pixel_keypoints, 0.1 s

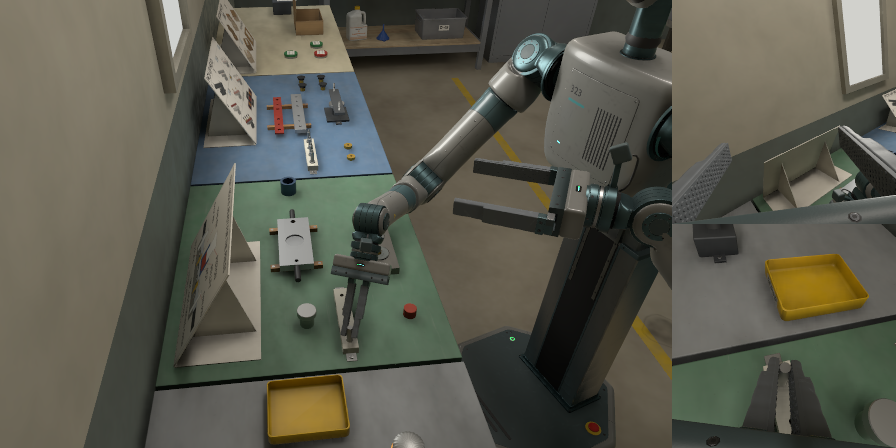R 31 242 1210, -19 98 -8, -96 -17 21, 13. L 214 -60 845, -91 -20 36, 41 -52 75, 128. Base. Camera 1829, 0 -79 -61

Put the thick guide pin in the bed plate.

R525566494519647495510643493 L714462500644411500623476500 B500500500
